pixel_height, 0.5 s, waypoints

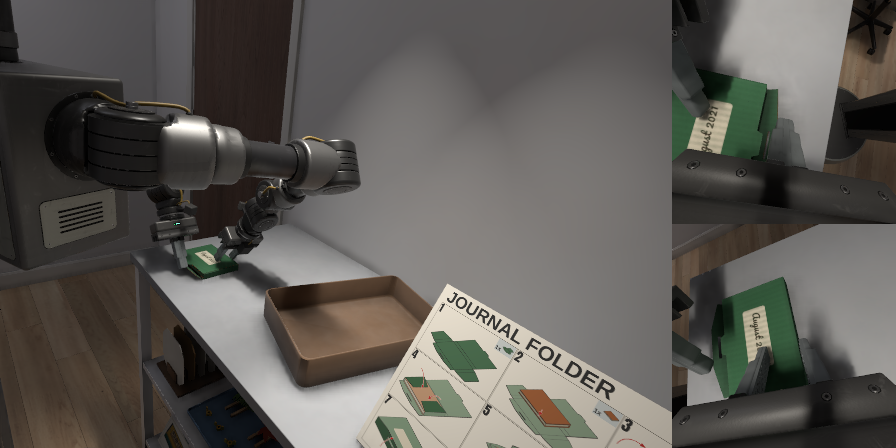R -249 529 1035, -50 81 31, 69 16 70, 40. L -343 528 954, 35 86 -36, -71 0 -71, 0. Base. Camera 561, 5 35 94, 99 -14 0

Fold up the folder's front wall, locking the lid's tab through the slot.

R224256028500500500499 L185261035500499500501 B500500500
